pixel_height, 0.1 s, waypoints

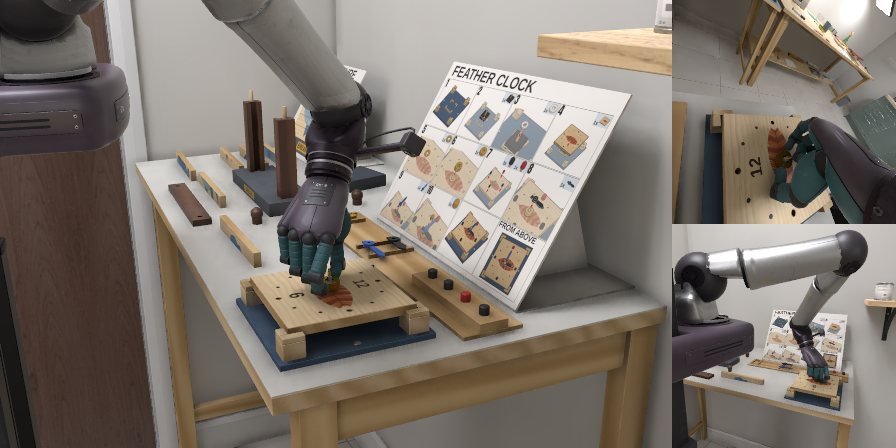R -18 367 826, 0 100 0, -30 0 -95, 16, tips 17 25 106, 17 69 108, 6 43 74, -10 40 66, -21 39 59. Base. Camera 410, -1 32 95, 100 2 0

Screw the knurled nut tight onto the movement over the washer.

R327289043500409499501t500500500i500500500m500501499r500500500l499500499 B500500500
